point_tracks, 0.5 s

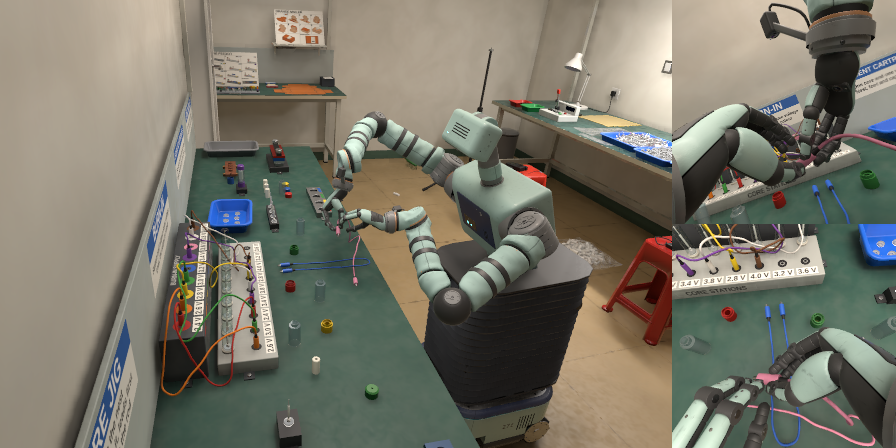R 4 9 1357, 29 92 -27, -81 38 44, 5, tips 13 29 104, 20 47 105, 5 47 105. L 30 7 1336, -79 41 46, 61 49 62, 21, tips 12 -22 105, 20 -56 106, 5 -56 105. Base. Camera 747, 5 -89 -45
0: (325.1, 189.7, 1.389)
1: (339.9, 224.3, 1.352)
2: (332.9, 227.5, 1.363)
3: (0.013, 0.029, 0.104)
4: (0.020, 0.047, 0.105)
5: (0.005, 0.047, 0.105)
10: (379.2, 208.3, 1.281)
11: (349.3, 228.9, 1.349)
12: (340.9, 222.0, 1.323)
13: (0.012, -0.022, 0.105)
14: (0.020, -0.056, 0.106)
15: (0.005, -0.056, 0.105)
base: (0.000, 0.000, 0.000)

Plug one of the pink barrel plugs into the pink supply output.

0: (325.1, 189.6, 1.389)
1: (339.1, 224.6, 1.353)
2: (333.6, 227.2, 1.362)
3: (0.014, 0.039, 0.101)
4: (0.019, 0.042, 0.103)
5: (0.005, 0.042, 0.103)
10: (385.2, 205.3, 1.272)
11: (354.8, 226.3, 1.340)
12: (346.4, 219.3, 1.315)
13: (0.013, -0.022, 0.105)
15: (0.005, -0.057, 0.105)
